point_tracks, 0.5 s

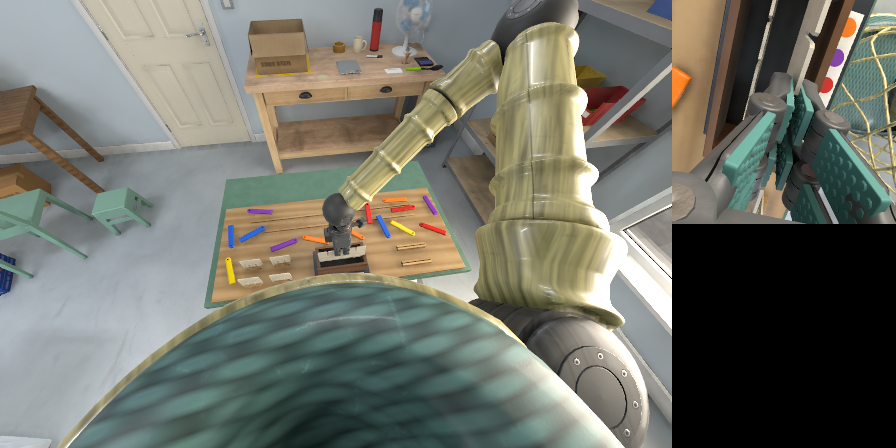R 19 91 774, 5 55 83, 14 82 -55, 2. Base. Head -15 57. Camera 849, 0 -55 -83
0: (339.3, 231.0, 0.674)
1: (340.0, 246.5, 0.780)
2: (340.9, 252.1, 0.768)
base: (0.000, 0.000, 0.000)
head: (-0.264, 0.987)

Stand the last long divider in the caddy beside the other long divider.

0: (339.3, 232.1, 0.679)
1: (339.4, 247.7, 0.784)
2: (340.3, 252.8, 0.773)
